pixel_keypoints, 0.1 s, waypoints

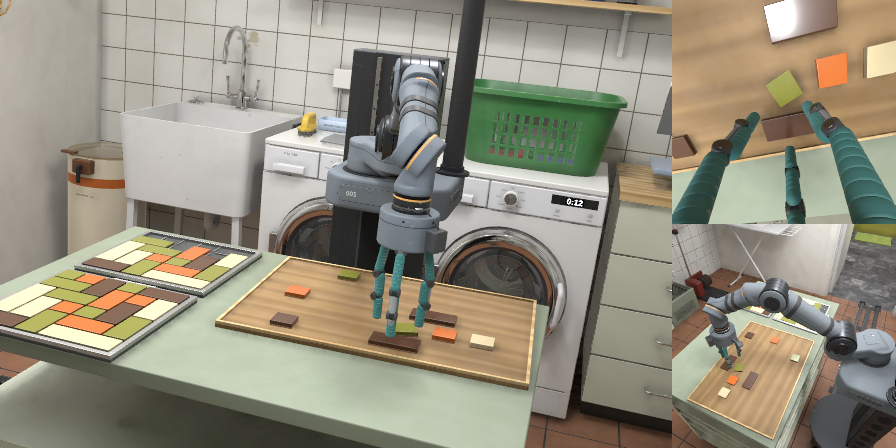R 103 165 1369, -10 95 28, 96 2 27, 71. Camera 573, 9 -96 -27

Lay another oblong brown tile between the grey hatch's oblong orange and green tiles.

R569549498535647497585646497
